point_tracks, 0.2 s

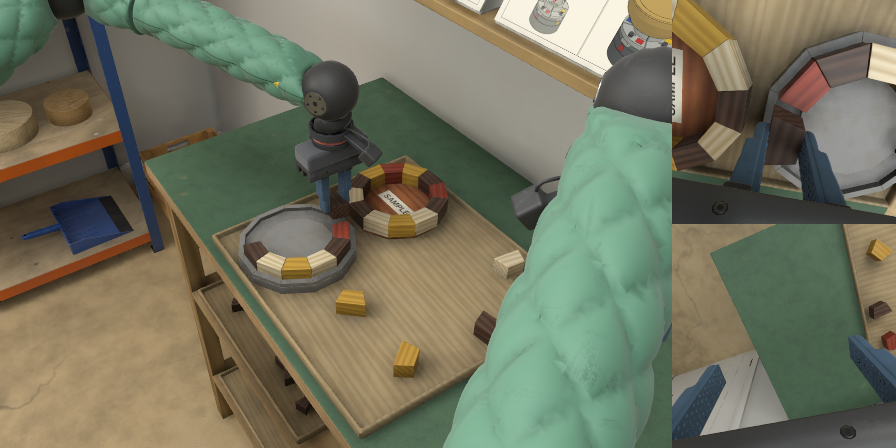R 239 74 645, 3 75 66, -42 -58 70, 110. L -3 -40 1175, 3 75 66, -85 37 -38, 27. Camera 823, -4 -75 -66
0: (626.1, 201.9, 0.566)
1: (646.5, 353.5, 0.599)
2: (550.5, 259.1, 0.690)
10: (330.8, 139.5, 1.096)
11: (321.6, 204.1, 1.166)
12: (345.3, 194.3, 1.183)

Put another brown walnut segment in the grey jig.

0: (626.1, 201.8, 0.566)
1: (646.4, 353.4, 0.599)
2: (550.4, 259.0, 0.689)
10: (330.4, 140.8, 1.097)
11: (328.0, 202.5, 1.172)
12: (338.2, 198.2, 1.180)
